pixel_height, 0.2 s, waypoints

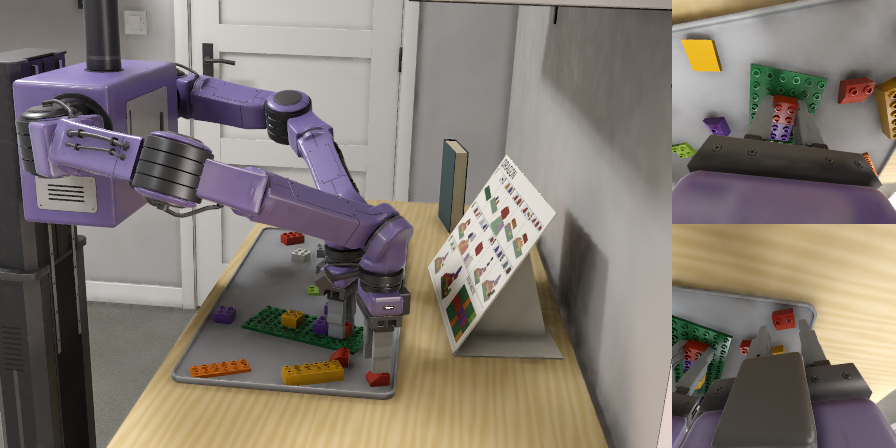R 83 606 1192, 0 100 0, 21 0 -98, 42. L 29 625 1345, 0 100 0, -42 0 -91, 31. Base. Camera 655, 1 31 95, 100 -3 0

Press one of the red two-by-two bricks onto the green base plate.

R376366031501499500500 L341327027500500501511 B500500500
